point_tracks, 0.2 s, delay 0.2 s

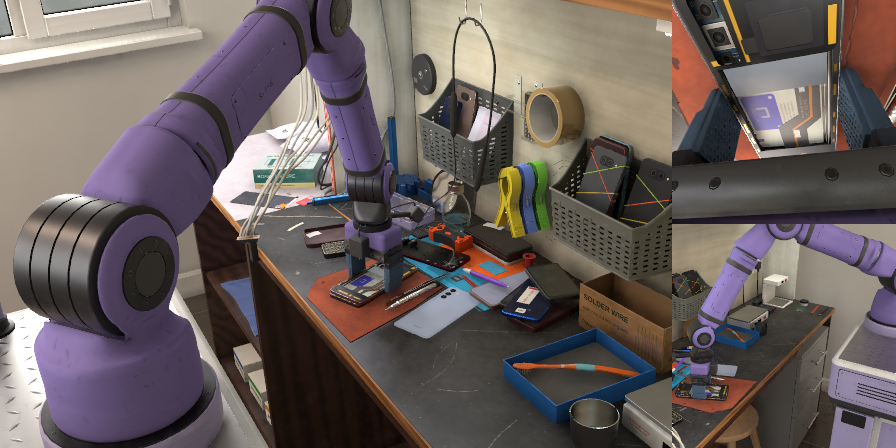R 71 94 1525, 6 90 43, 72 26 -64, 78. Camera 746, -9 -91 -42
0: (371.3, 215.2, 1.474)
1: (354.3, 266.7, 1.557)
2: (394.4, 282.6, 1.494)

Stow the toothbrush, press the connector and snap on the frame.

0: (369.2, 216.9, 1.476)
1: (354.2, 269.3, 1.555)
2: (390.2, 283.5, 1.498)
